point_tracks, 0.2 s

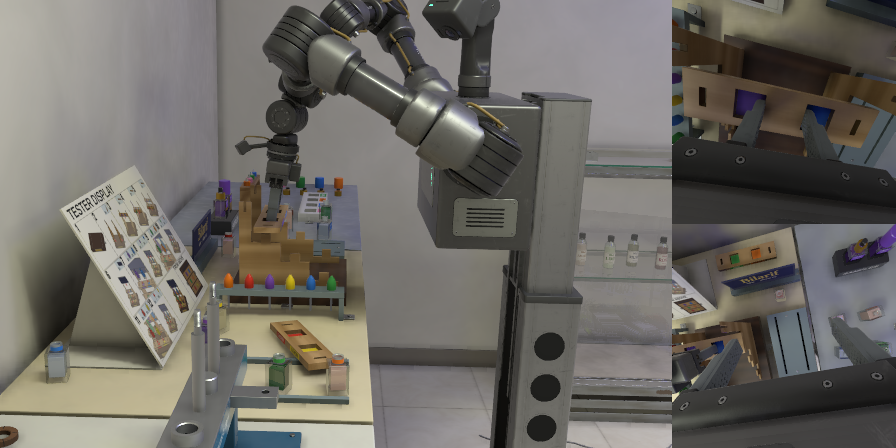R -133 -244 1815, -44 87 22, 1 -24 97, 110. L -135 -24 1626, -16 96 23, 1 -23 97, 46. Base. Camera 529, 2 -97 -24
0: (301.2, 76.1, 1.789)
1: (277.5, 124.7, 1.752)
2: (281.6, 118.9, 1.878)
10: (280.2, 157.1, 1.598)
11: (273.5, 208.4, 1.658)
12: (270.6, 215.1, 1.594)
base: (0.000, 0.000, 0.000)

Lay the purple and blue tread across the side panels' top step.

0: (301.0, 76.0, 1.789)
1: (277.3, 124.6, 1.751)
2: (281.4, 118.8, 1.878)
10: (279.9, 157.9, 1.598)
11: (272.8, 209.6, 1.653)
12: (270.2, 215.4, 1.599)
